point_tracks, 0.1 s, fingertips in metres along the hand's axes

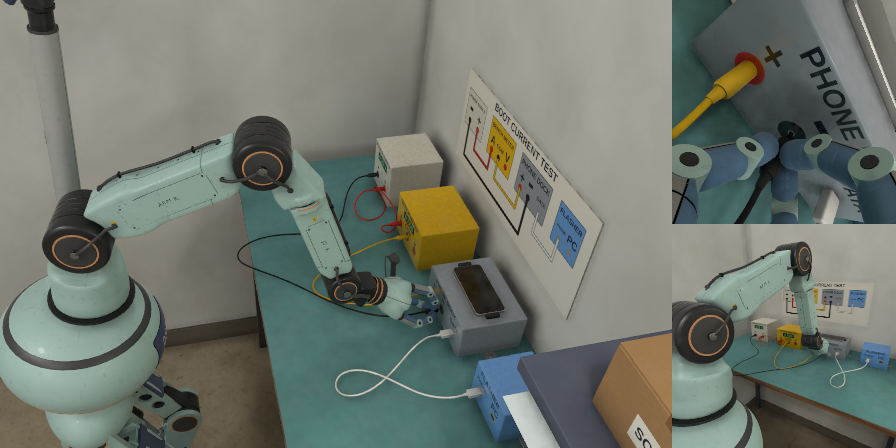R 215 192 1436, 82 30 49, 45 20 -87, 5, tips 0 -13 146, 5 3 142, -10 6 146. Base. Camera 1119, 2 -76 -65
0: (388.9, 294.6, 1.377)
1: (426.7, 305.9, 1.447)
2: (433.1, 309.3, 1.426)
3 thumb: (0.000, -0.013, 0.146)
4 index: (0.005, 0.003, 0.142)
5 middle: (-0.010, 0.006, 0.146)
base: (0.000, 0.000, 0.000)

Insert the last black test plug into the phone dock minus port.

0: (389.8, 294.8, 1.378)
1: (428.1, 306.4, 1.446)
2: (433.3, 309.2, 1.429)
3 thumb: (0.000, 0.000, 0.139)
4 index: (0.000, 0.000, 0.138)
5 middle: (0.004, -0.008, 0.135)
